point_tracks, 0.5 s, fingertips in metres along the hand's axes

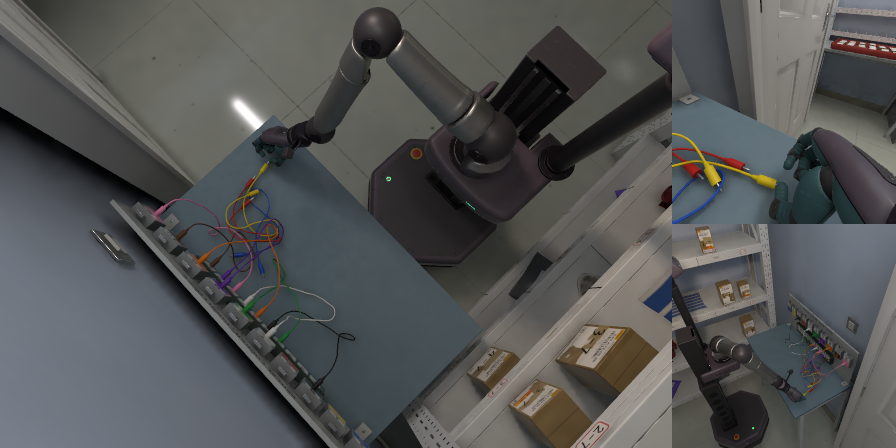R -200 -188 1512, -29 55 78, -82 -56 9, 8, tips 17 30 107, 18 63 108, 6 43 74, -10 40 66, -21 39 59. Base. Camera 1497, 0 -15 -99
0: (274.5, 130.2, 1.418)
1: (270.1, 161.2, 1.511)
2: (262.4, 155.9, 1.513)
3 thumb: (0.017, 0.030, 0.107)
4 index: (0.018, 0.063, 0.108)
5 middle: (0.006, 0.043, 0.074)
6 ring: (-0.010, 0.040, 0.066)
7 little: (-0.021, 0.039, 0.059)
base: (0.000, 0.000, 0.000)

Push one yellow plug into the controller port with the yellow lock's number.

0: (271.8, 138.7, 1.442)
1: (267.8, 168.8, 1.535)
2: (260.1, 163.6, 1.537)
3 thumb: (0.017, 0.030, 0.106)
5 middle: (0.006, 0.044, 0.073)
6 ring: (-0.010, 0.040, 0.065)
